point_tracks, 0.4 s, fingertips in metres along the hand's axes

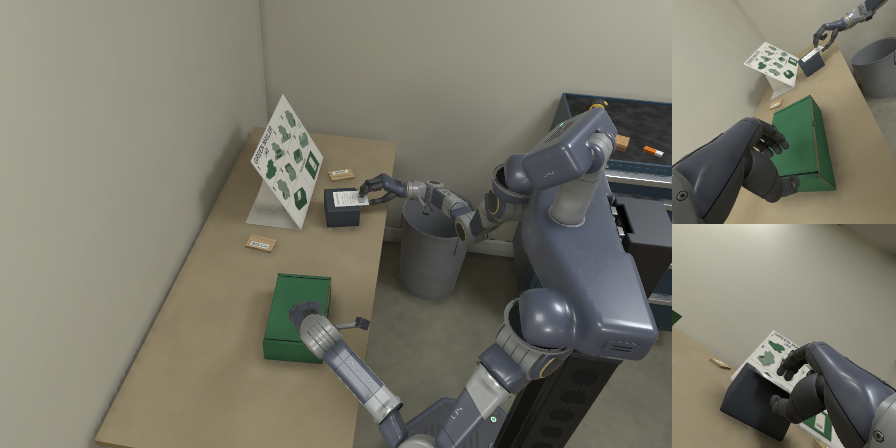R 101 -89 1821, -89 39 24, -45 -63 -64, 29, tips 15 24 124, 23 69 125, 6 69 125, -10 40 66, -21 39 59. L -59 262 1345, -8 59 81, 26 79 -55, 42, tips 15 -18 124, 21 -75 125, 4 -75 125, -13 -76 121, -28 -78 109. Base. Camera 1241, 2 -74 -68
0: (397.5, 182.1, 1.792)
1: (367.8, 201.5, 1.837)
2: (361.8, 191.9, 1.805)
3 thumb: (0.015, 0.024, 0.124)
4 index: (0.023, 0.069, 0.125)
5 middle: (0.006, 0.069, 0.125)
6 ring: (-0.010, 0.040, 0.066)
7 little: (-0.021, 0.039, 0.059)
10: (313.3, 306.0, 1.249)
11: (314.0, 339.6, 1.328)
12: (308.3, 317.3, 1.363)
13 thumb: (0.015, -0.018, 0.124)
14 index: (0.021, -0.075, 0.125)
15 middle: (0.004, -0.075, 0.125)
16 ring: (-0.013, -0.076, 0.121)
17 little: (-0.028, -0.078, 0.109)
base: (0.000, 0.000, 0.000)

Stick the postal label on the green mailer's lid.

0: (397.5, 182.1, 1.792)
1: (367.1, 200.3, 1.832)
2: (362.7, 193.2, 1.809)
3 thumb: (0.015, 0.030, 0.124)
4 index: (0.023, 0.060, 0.125)
5 middle: (0.006, 0.061, 0.125)
7 little: (-0.021, 0.039, 0.060)
10: (313.2, 306.0, 1.249)
11: (314.0, 339.6, 1.329)
12: (308.3, 317.2, 1.363)
14 index: (0.021, -0.074, 0.126)
15 middle: (0.004, -0.074, 0.125)
